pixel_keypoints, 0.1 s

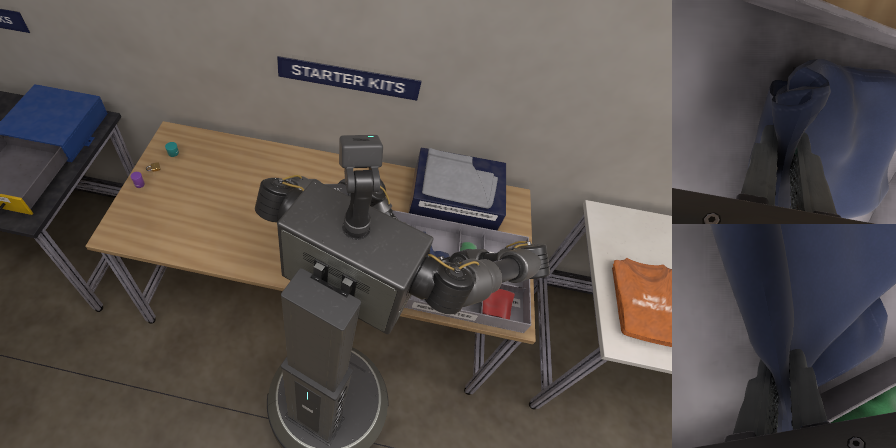R 391 201 1871, 4 21 98, 19 -96 20, 10. L 222 168 1885, 4 21 98, 20 -96 20, 11. Base. Camera 1681, 5 -58 -81

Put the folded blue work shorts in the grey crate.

R603577503597586503597580502 L557563503555567502554573503 B500500500
